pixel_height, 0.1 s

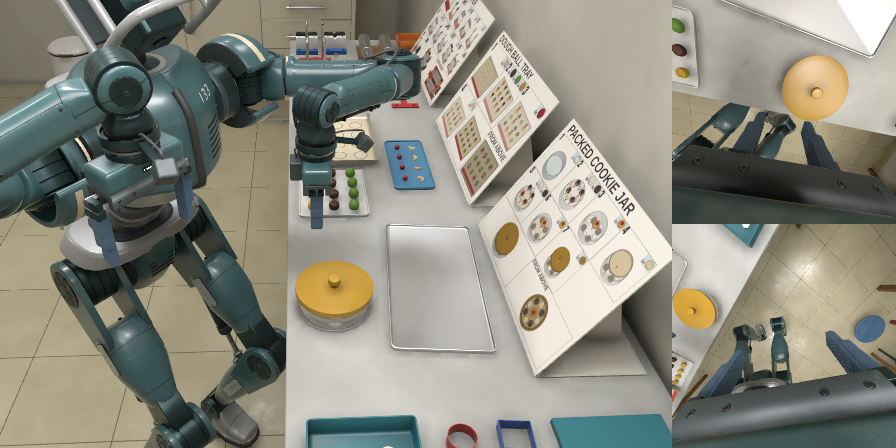R -233 490 630, 0 100 0, -60 0 -80, 110. L -26 649 897, 0 100 0, 5 0 -100, 50. Base. Camera 821, 1 60 80, 100 -1 0

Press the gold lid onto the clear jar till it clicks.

done
